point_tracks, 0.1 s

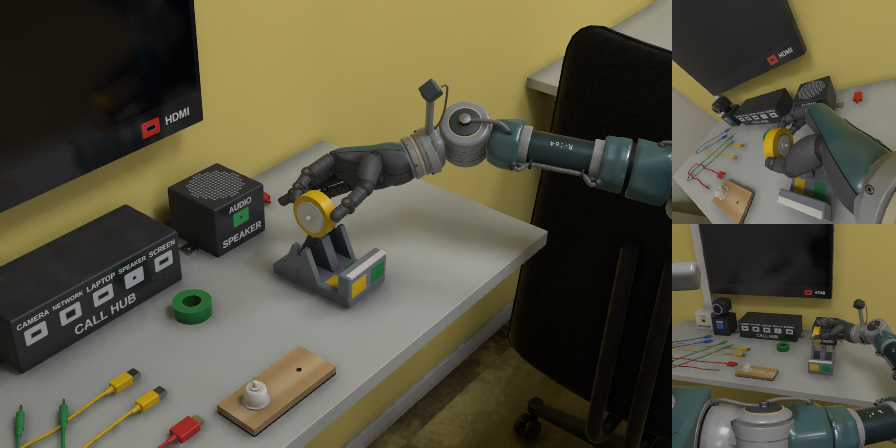R -19 -21 1242, -55 72 -42, -80 -30 52, 50, tips 22 17 126, 26 82 126, 3 84 126, -15 128 113, -35 118 91. Base. Camera 773, 0 -84 -54
0: (369.5, 144.2, 1.293)
1: (342.4, 215.2, 1.224)
2: (299.9, 199.4, 1.261)
3: (0.022, 0.017, 0.126)
4: (0.026, 0.082, 0.126)
5: (0.003, 0.084, 0.126)
6: (-0.015, 0.128, 0.113)
7: (-0.035, 0.118, 0.091)
base: (0.000, 0.000, 0.000)

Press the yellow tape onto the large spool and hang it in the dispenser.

0: (363.1, 147.9, 1.305)
1: (332.1, 216.9, 1.240)
2: (298.7, 204.6, 1.268)
3: (0.023, 0.049, 0.118)
4: (0.024, 0.069, 0.124)
5: (0.004, 0.070, 0.124)
6: (-0.015, 0.127, 0.113)
